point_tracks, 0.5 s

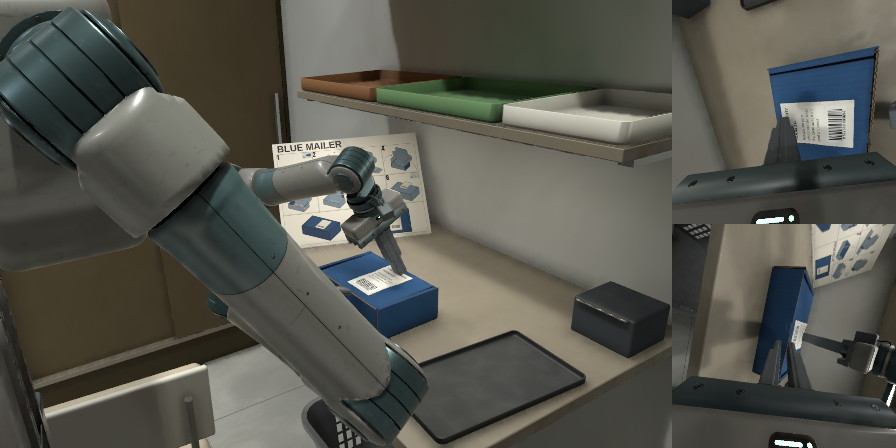R 11 143 1054, 70 12 71, 25 -97 -8, 12. L 133 93 1140, 40 75 53, -74 61 -29, 0. Base. Camera 581, -5 -93 -35
0: (294.8, 294.1, 0.969)
1: (338.6, 303.6, 1.056)
2: (342.7, 288.0, 1.053)
10: (377.2, 224.5, 1.076)
11: (394.3, 269.6, 1.137)
12: (400.9, 263.7, 1.143)
base: (0.000, 0.000, 0.000)

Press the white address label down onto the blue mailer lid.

0: (304.3, 302.0, 0.977)
1: (346.0, 313.5, 1.063)
2: (350.6, 298.0, 1.061)
10: (366.1, 227.5, 1.063)
11: (376.2, 278.1, 1.116)
12: (383.6, 273.3, 1.123)
